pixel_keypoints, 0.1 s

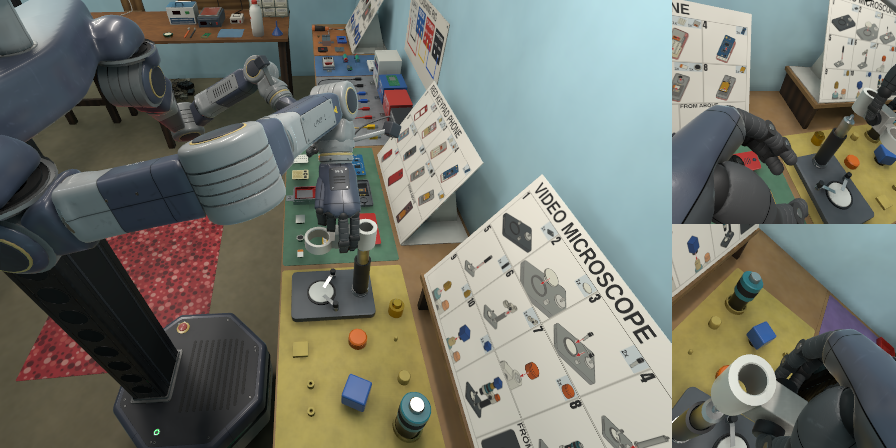R 19 17 699, -1 71 70, 8 70 -71, 48, tips 15 15 124, 24 78 125, 6 78 125, -10 42 56, -22 41 51. L -85 -176 866, -5 98 -17, -100 -4 4, 30, tips 15 -24 124, 24 -69 126, 6 -69 125, -10 -40 66, -22 -39 60. Base. Camera 739, 1 -71 -71

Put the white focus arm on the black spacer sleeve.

R511432516507491507510520522t502531492i499483497m500485496r499501499l500501499 L467318500451387500475389500t500500500i500500500m500500500r500500500l500500500
